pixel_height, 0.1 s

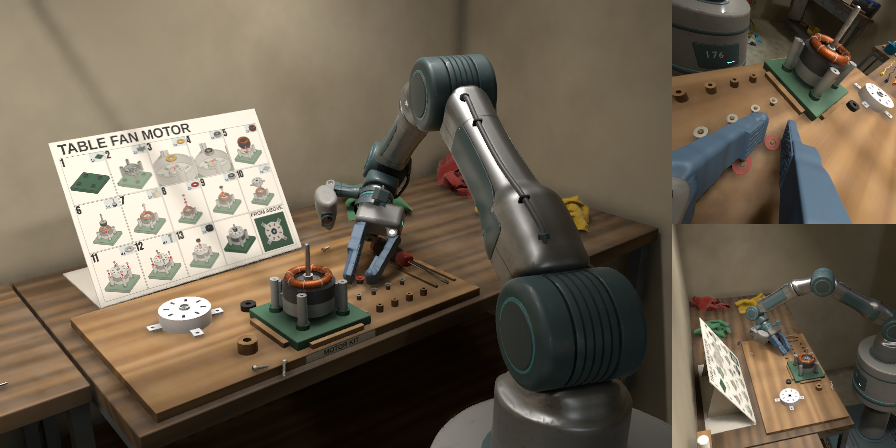R 18 544 1205, -28 57 -77, -96 -11 26, 21. Base. Camera 579, -1 35 94, 100 2 0

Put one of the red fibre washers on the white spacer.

R353274035500500500493 B500500500
